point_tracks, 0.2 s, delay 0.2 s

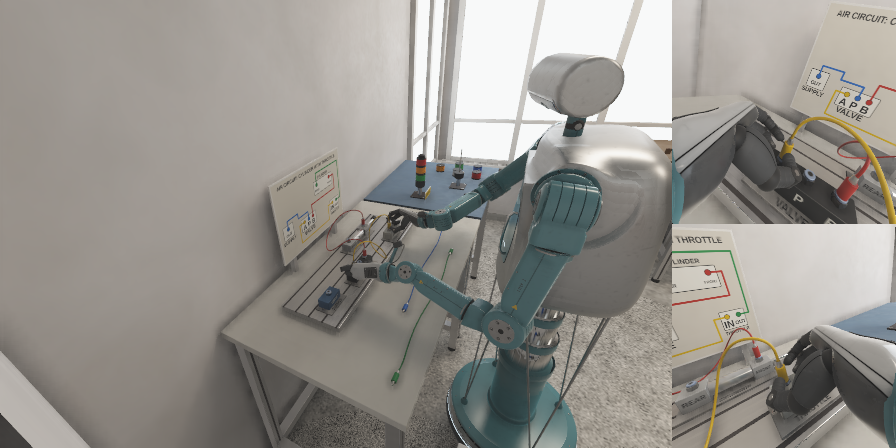R 215 9 1290, -81 52 27, -18 -66 73, 14, tips 17 27 107, 18 67 108, 6 44 72. L 57 145 1079, -31 0 95, 94 -13 31, 13, tips 17 -27 106, 18 -67 107, 7 -43 73. Base. Camera 1589, -9 -87 -49
0: (412.2, 209.7, 1.257)
1: (388.1, 227.9, 1.278)
2: (385.7, 222.5, 1.302)
3: (0.017, 0.027, 0.107)
4: (0.018, 0.067, 0.108)
5: (0.006, 0.044, 0.072)
10: (365.6, 269.7, 0.965)
11: (355.9, 264.0, 1.084)
12: (347.0, 265.7, 1.073)
13: (0.017, -0.027, 0.106)
14: (0.018, -0.067, 0.107)
15: (0.007, -0.043, 0.073)
base: (0.000, 0.000, 0.000)

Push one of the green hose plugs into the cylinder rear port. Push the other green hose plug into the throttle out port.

0: (418.7, 203.0, 1.240)
1: (395.1, 222.8, 1.262)
2: (392.2, 217.4, 1.286)
3: (0.017, 0.027, 0.106)
4: (0.017, 0.067, 0.108)
5: (0.006, 0.043, 0.074)
10: (369.3, 267.8, 0.924)
11: (359.3, 264.5, 1.043)
12: (350.1, 265.9, 1.033)
15: (0.007, -0.044, 0.074)
